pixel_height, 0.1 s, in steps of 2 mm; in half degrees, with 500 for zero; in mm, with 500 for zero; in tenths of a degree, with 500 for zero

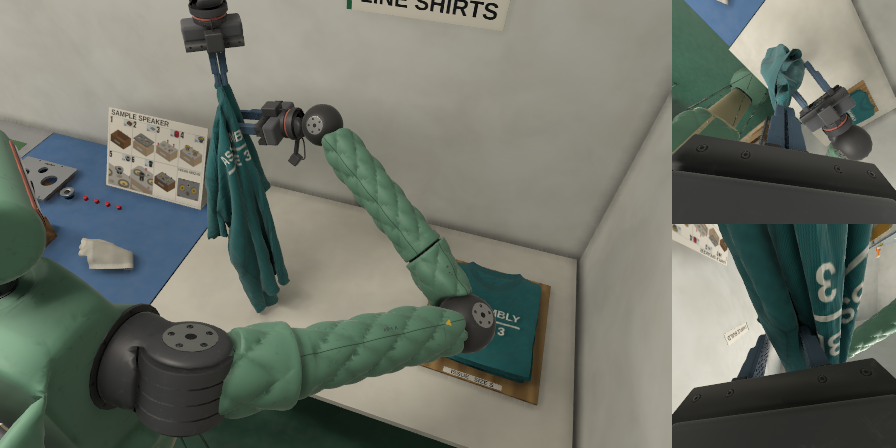R -222 643 958, -92 17 34, -35 0 -94, 44. L -236 517 921, 0 100 -1, 97 1 26, 2. Base. Camera 2059, 0 72 70, 100 0 0

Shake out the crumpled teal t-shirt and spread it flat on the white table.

R238120708 L220078772500500500503 B500500500
